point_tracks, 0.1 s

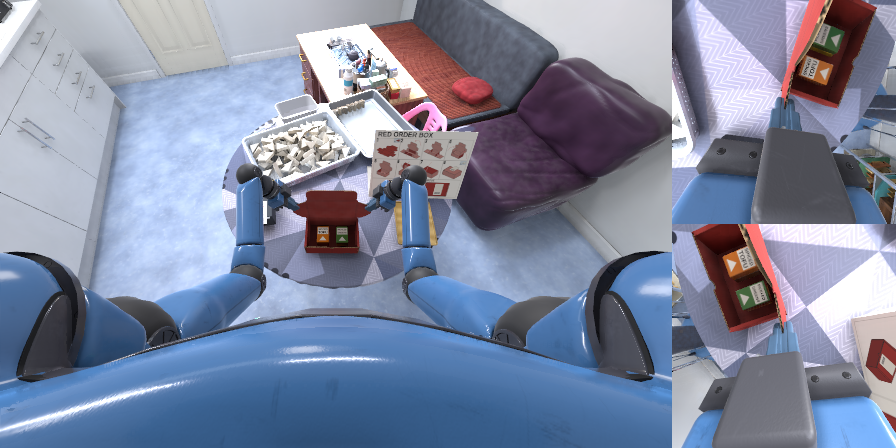R 129 -65 861, -48 34 81, 16 -88 46, 2. L -158 -67 861, 46 35 81, 14 88 -46, 2. Base. Head 0 62. Camera 897, 0 -47 -88
0: (389.7, 192.0, 0.763)
1: (368.4, 208.5, 0.856)
2: (368.9, 203.7, 0.866)
10: (272.2, 190.9, 0.763)
11: (294.0, 207.9, 0.856)
12: (293.6, 203.1, 0.866)
base: (0.000, 0.000, 0.000)
head: (-0.001, 1.082)

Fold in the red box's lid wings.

0: (389.0, 196.8, 0.755)
1: (367.6, 210.2, 0.853)
2: (369.0, 206.0, 0.861)
10: (272.7, 195.5, 0.755)
11: (294.8, 209.7, 0.852)
12: (293.6, 205.4, 0.861)
